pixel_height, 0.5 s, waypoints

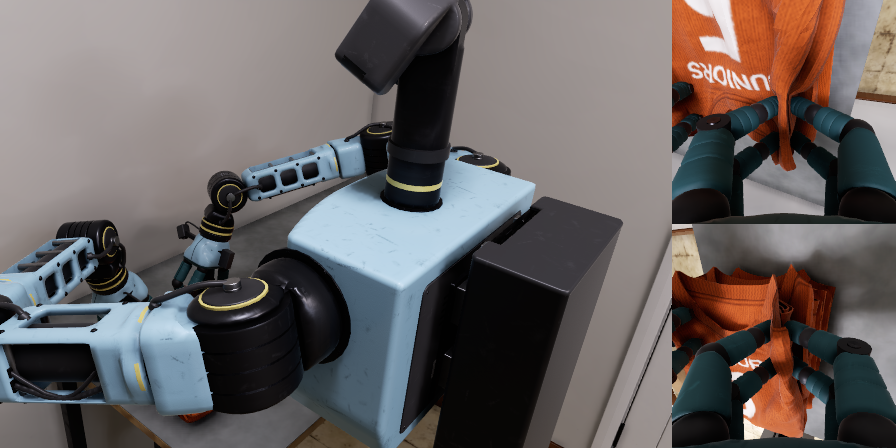R -216 643 905, -24 94 -25, 56 34 75, 0, tips 19 -10 129, 19 6 128, -19 8 128, -19 -9 129. L -291 643 809, 18 94 29, -58 34 -74, 2, tips 18 11 129, 19 -8 129, -19 -8 128, -19 11 130. Base. Camera 747, 3 45 89, 100 -8 0

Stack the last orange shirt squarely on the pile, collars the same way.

R194305095497500497500t500523487i500468477m500467476r500534475 L138334095497499497498t500477486i500534474m500533474r500464474 B500500500
